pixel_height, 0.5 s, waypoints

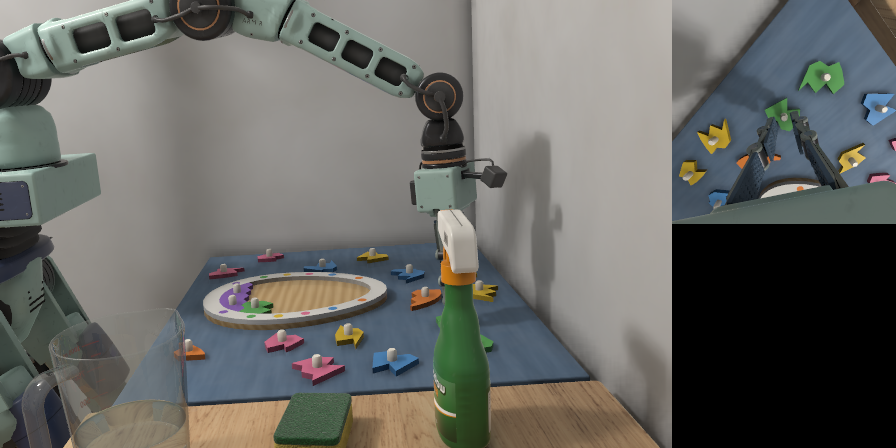R 158 315 959, 5 100 -3, -49 0 -87, 25. Base. Camera 373, -1 21 98, 100 6 0

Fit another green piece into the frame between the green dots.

R455301035500500499500 B500500500
